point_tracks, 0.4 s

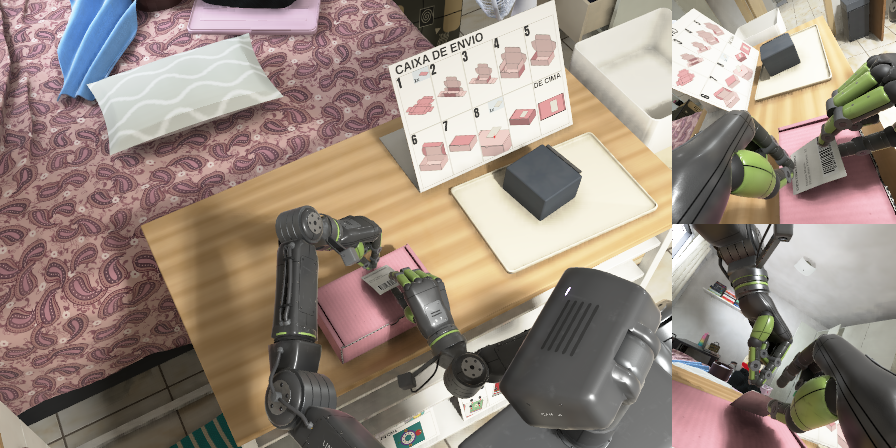R 112 113 1413, -41 -31 86, -18 -90 -41, 8, tips 15 30 125, 16 61 125, 7 44 74, -10 40 66, -22 39 59. L 68 77 1446, 23 66 71, -71 61 -33, 0, tips 12 -43 123, 17 -50 125, 6 -45 62, -10 -43 56, -22 -42 51. Base. Camera 1347, -5 -58 -81
0: (427.3, 308.5, 1.310)
1: (395.3, 289.0, 1.419)
2: (393.2, 276.4, 1.407)
3: (0.015, 0.030, 0.125)
4: (0.016, 0.061, 0.125)
5: (0.007, 0.044, 0.074)
6: (-0.010, 0.040, 0.066)
7: (-0.022, 0.039, 0.059)
10: (356.7, 221.5, 1.360)
11: (366.4, 266.0, 1.442)
12: (373.6, 259.4, 1.449)
13: (0.012, -0.043, 0.123)
14: (0.017, -0.050, 0.125)
15: (0.006, -0.045, 0.062)
16: (-0.010, -0.043, 0.056)
17: (-0.022, -0.042, 0.051)
base: (0.000, 0.000, 0.000)

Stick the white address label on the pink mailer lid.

0: (428.0, 311.1, 1.315)
1: (396.1, 291.5, 1.424)
2: (394.0, 279.0, 1.412)
3: (0.015, 0.030, 0.124)
7: (-0.021, 0.040, 0.059)
10: (359.6, 224.4, 1.366)
11: (369.1, 268.6, 1.448)
12: (376.3, 262.1, 1.455)
13: (0.019, -0.068, 0.112)
14: (0.022, -0.024, 0.111)
15: (0.006, -0.045, 0.063)
17: (-0.021, -0.042, 0.051)
